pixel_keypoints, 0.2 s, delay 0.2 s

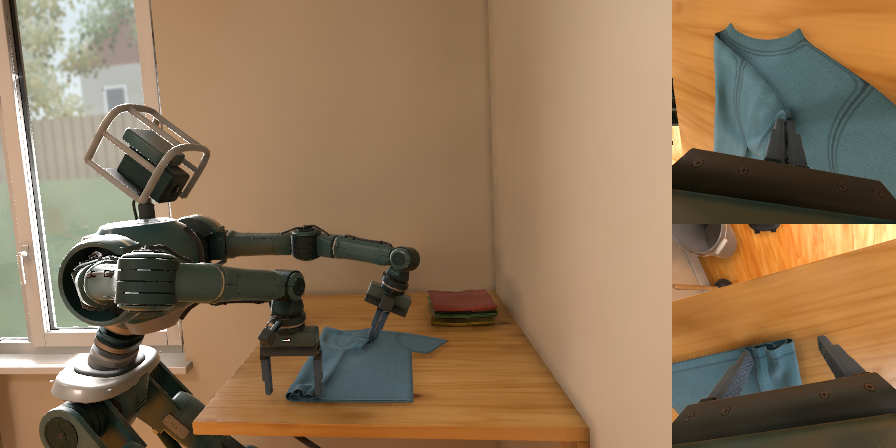R -85 326 1001, 6 99 11, -99 5 16, 90. L 98 279 1295, -36 92 16, 92 38 -9, 2. Base. Camera 451, -6 -99 -11

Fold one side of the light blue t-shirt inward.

R452655500 L552597501538661501532658501 B500500500
